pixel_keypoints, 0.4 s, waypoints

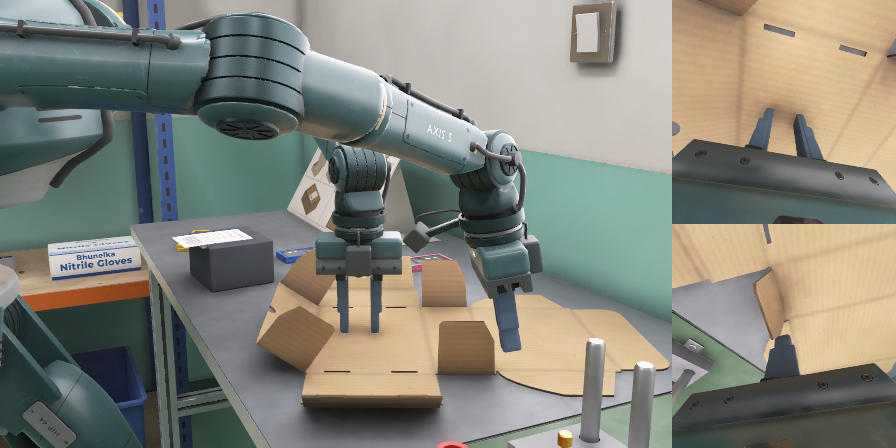R 197 130 811, 20 95 23, 2 -24 97, 0. L 32 132 961, 2 98 22, 100 -1 -5, 29. Base. Camera 358, -1 -97 -22

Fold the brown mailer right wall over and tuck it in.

R651521501668676501665666501 L522526503539654502506654502 B500500500
